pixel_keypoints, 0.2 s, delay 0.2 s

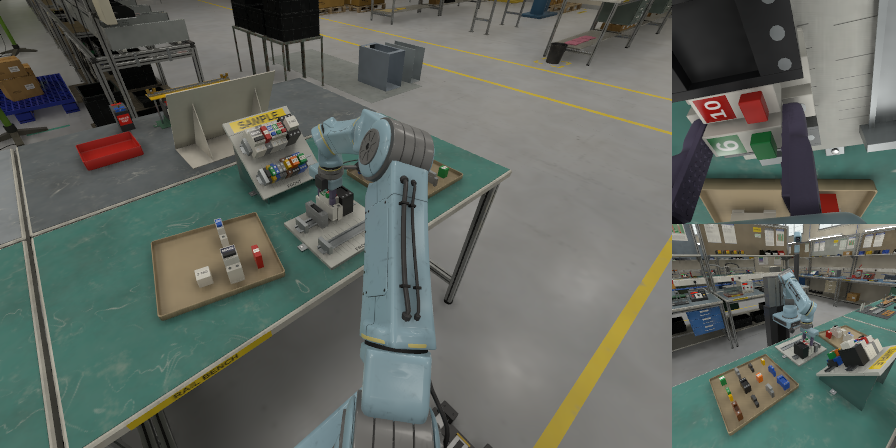R -14 -69 940, 0 75 66, 63 51 -58, 44. Base. Camera 653, 0 -75 -66

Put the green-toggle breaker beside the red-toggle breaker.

R495417513489462509500476515 B500500500
